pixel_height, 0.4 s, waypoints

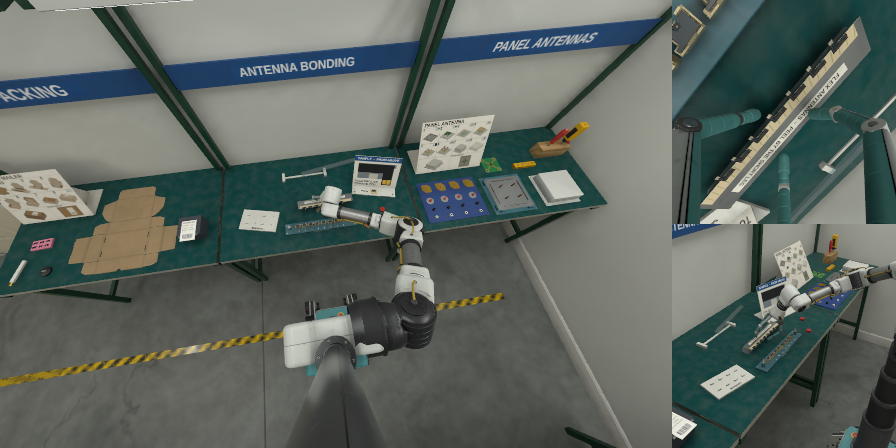R -70 1125 658, -17 89 42, -33 -45 83, 73, tips 0 -42 200, 37 21 200, -38 22 200. Base. Camera 1161, 0 91 41, 100 0 0

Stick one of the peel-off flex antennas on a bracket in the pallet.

R324201056500500500502t500499500i500500500 B500500500
